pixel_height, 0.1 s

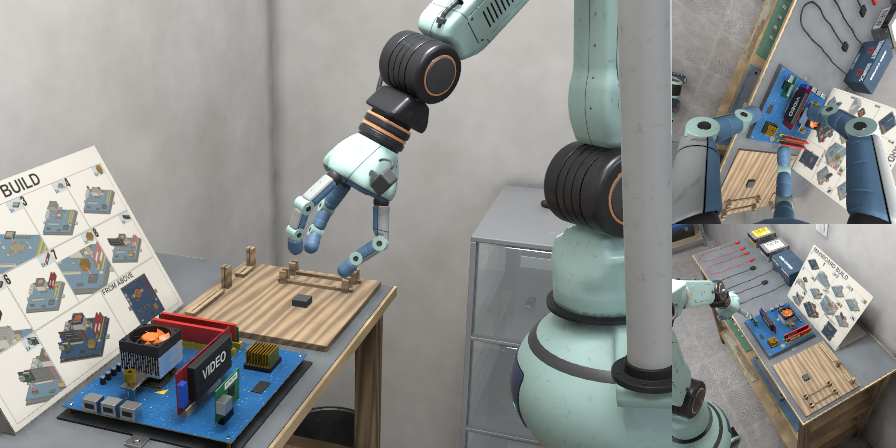R -20 373 992, -48 86 -18, -85 -39 36, 60, tips 0 -38 146, 33 19 146, -33 19 147. Base. Camera 605, 0 32 95, 100 0 0

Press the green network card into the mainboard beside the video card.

done
